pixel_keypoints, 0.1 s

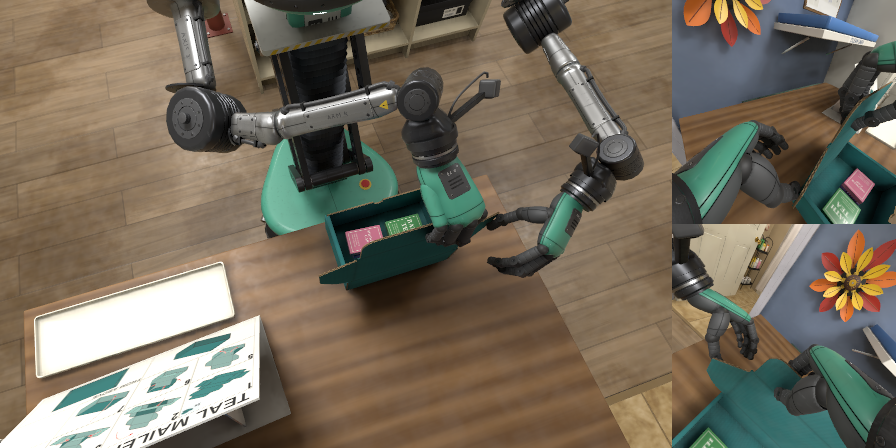R 178 5 603, 5 47 88, 49 76 -43, 0, tips 16 41 123, 22 54 126, 4 51 124, -13 48 122, -27 49 109. L 278 33 673, -71 21 67, 8 -92 38, 50, tips 15 -15 124, 21 -80 126, 4 -80 125, -12 -80 121, -27 -83 109. Base. Camera 1598, 1 -37 -93

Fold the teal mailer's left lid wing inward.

R631442508607498507615512507t503531484i497478489m501492497r501495497l500500500 L722490513646484513649542510t500502500i500500500m500500500r500500500l500500500 B500500500
